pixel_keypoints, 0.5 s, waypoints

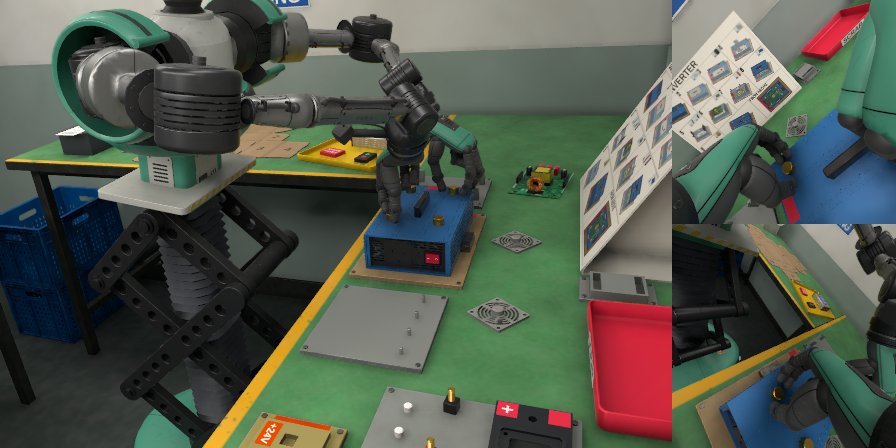R 98 -24 1018, 8 92 39, -13 -38 92, 27, tips 16 25 124, 23 68 125, 6 67 125, -10 43 59, -21 40 54. L 222 -71 1106, 9 90 43, -89 -13 44, 27, tips 14 -25 124, 24 -68 126, 6 -67 125, -10 -41 60, -22 -40 53. Base. Camera 492, -8 -91 -41

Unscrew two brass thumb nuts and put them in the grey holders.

R551378498548484506561472492t499501500i500500500m500501500r500498507l500500504 L616349501612437507621447493t501500500i500500500m500499500r500501505l500500505 B500500500
